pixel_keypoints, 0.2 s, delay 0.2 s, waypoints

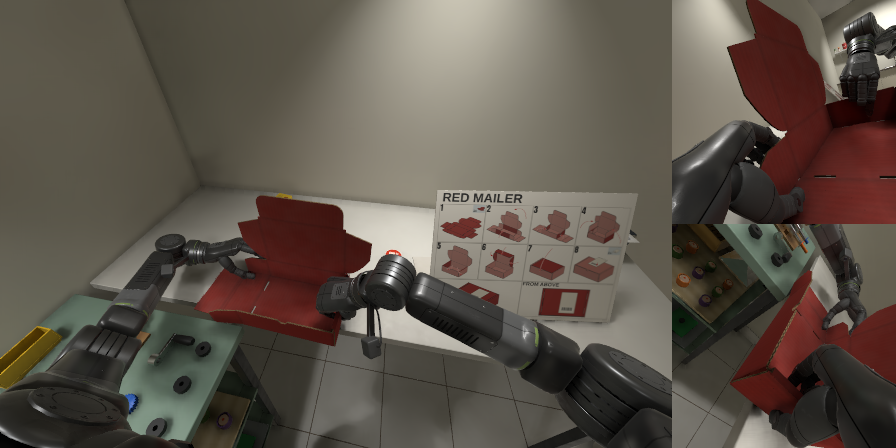R 2 213 586, 8 60 79, -97 -12 19, 5, tips 14 32 124, 17 52 121, 6 51 67, -10 44 55, -22 42 50. L -220 126 701, 71 63 33, -70 70 16, 45, tips 20 -26 123, 21 -86 126, 4 -86 125, -12 -86 122, -28 -88 109. Base. Head 22 38. Camera 1390, -1 -77 -64

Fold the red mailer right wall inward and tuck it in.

R511607497516637498509635496t502517495i501497499m500497500r500499502l500500500 L390531487417585490437555486t494521502i500500500m500499500r500500500l500500500 B500500500
